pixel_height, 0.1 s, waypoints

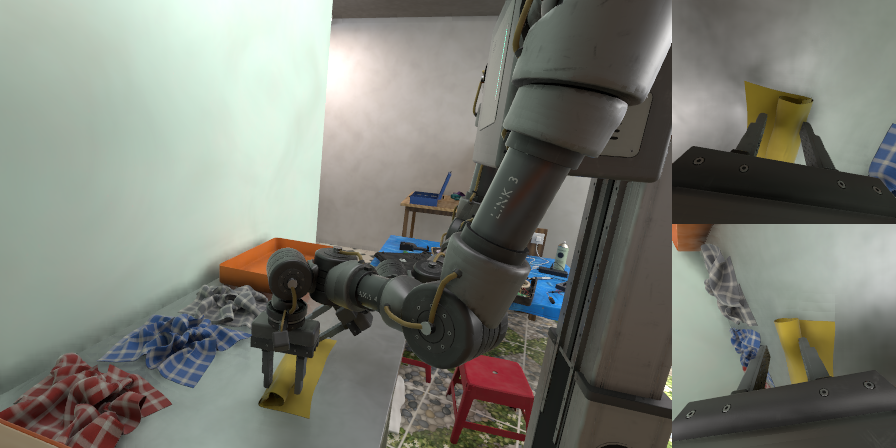R -13 410 753, -74 66 15, 64 75 -13, 41. L -61 425 573, 0 100 0, -98 0 20, 47. Base. Camera 452, 2 21 98, 100 -8 0

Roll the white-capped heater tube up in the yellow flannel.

R316324048496500482505 L282381028500500501494 B500500500
